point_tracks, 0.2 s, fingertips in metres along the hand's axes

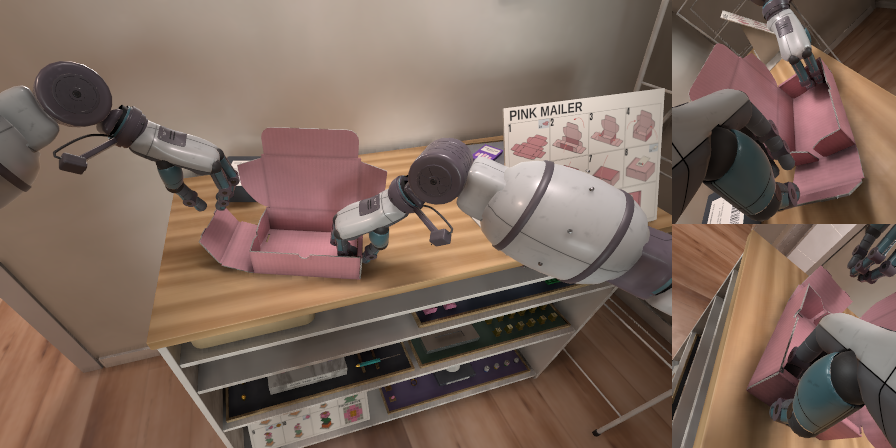R 46 63 664, 2 61 79, -99 -7 8, 3, tips 22 45 153, 31 68 154, 7 69 154. L -240 -44 625, 2 62 79, -98 19 -11, 16, tips 22 -38 153, 30 -74 154, 6 -75 154. Base. Head 0 41. Camera 512, 0 -76 -65
0: (360.0, 217.5, 0.569)
1: (363.5, 254.6, 0.663)
2: (352.0, 253.8, 0.665)
3 thumb: (0.022, 0.045, 0.153)
4 index: (0.031, 0.068, 0.154)
5 middle: (0.007, 0.069, 0.154)
10: (185.6, 150.4, 0.530)
11: (200.1, 201.7, 0.623)
12: (219.3, 198.4, 0.627)
13 thumb: (0.022, -0.038, 0.153)
14 index: (0.030, -0.074, 0.154)
15 middle: (0.006, -0.075, 0.154)
base: (0.000, 0.000, 0.000)
head: (0.000, 0.714)

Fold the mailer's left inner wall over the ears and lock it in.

0: (360.1, 217.7, 0.570)
1: (362.7, 254.8, 0.664)
2: (352.9, 254.1, 0.665)
3 thumb: (0.025, 0.074, 0.141)
4 index: (0.029, 0.049, 0.146)
5 middle: (0.007, 0.059, 0.149)
10: (178.7, 154.7, 0.532)
11: (195.6, 205.3, 0.624)
12: (213.0, 199.9, 0.631)
13 thumb: (0.021, -0.040, 0.153)
14 index: (0.030, -0.074, 0.155)
15 middle: (0.006, -0.074, 0.155)
